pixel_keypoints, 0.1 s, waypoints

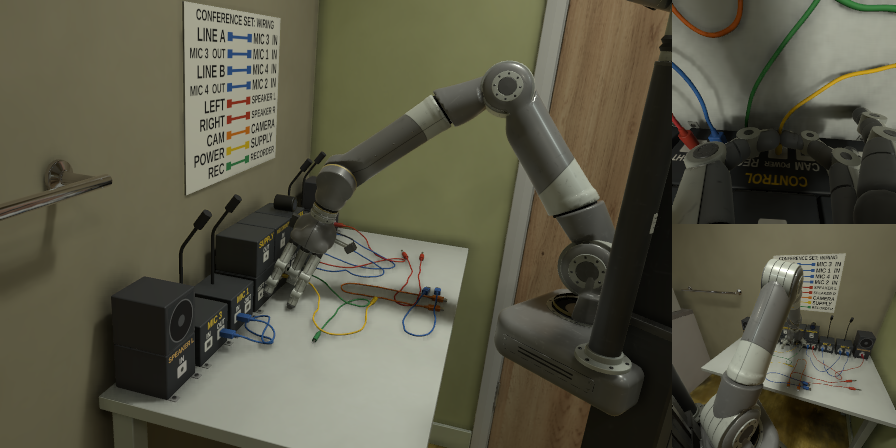R -100 132 1347, -38 84 37, -25 29 -92, 0, tips 0 -17 159, 30 97 175, 0 4 161, -30 98 175. Camera 574, 7 -95 -30

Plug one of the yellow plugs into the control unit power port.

R470515502453574502451578502t500521486i500498501m500469473r500497501
